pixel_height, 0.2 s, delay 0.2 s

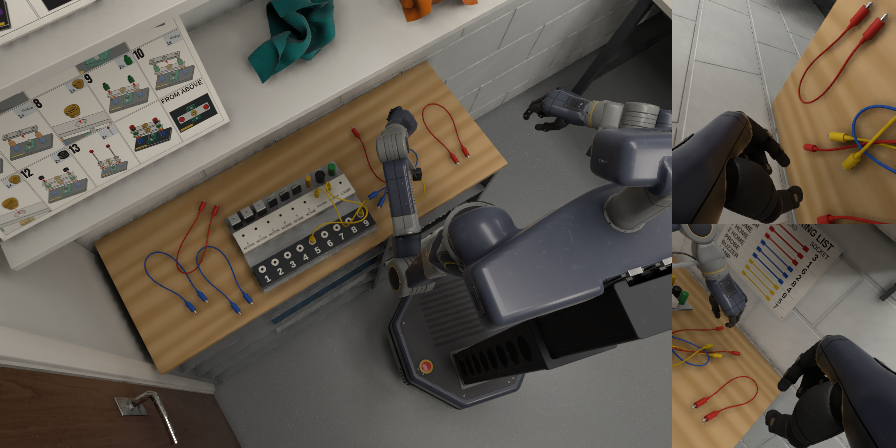R 486 1168 661, -28 94 18, -78 -34 52, 12, tips 15 28 124, 15 66 126, 6 44 74, -10 40 66, -21 39 60. L 159 1327 719, -34 87 36, -72 0 -69, 12, tips 15 -28 125, 15 -66 125, 6 -43 74, -10 -40 66, -21 -39 60. Base. Camera 1444, 1 95 32, 100 -1 0

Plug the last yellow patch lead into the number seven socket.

R533120276500500500501t500500500i500500500m500500500r500500500l500500500 L393138070519505518499t500499500i500500500m500500500r500500500l500500500 B500500500
